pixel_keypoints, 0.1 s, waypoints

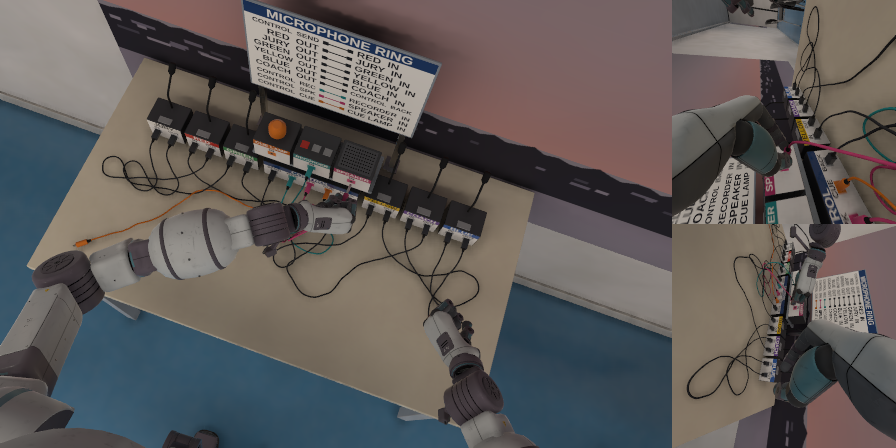R 273 210 1289, 49 -19 85, -65 -73 21, 11, tips 21 35 153, 23 80 155, 9 54 92. L 17 -57 1436, 26 -49 83, -95 -28 13, 0, tips 20 -45 153, 24 -72 155, 9 -56 78. Base. Camera 1477, 7 -34 -94

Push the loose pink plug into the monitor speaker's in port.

R604668499624645500617633499t499500500i500500500m500500500 L494499501503461501511465501t502487496i502513496m500500500 B500500500
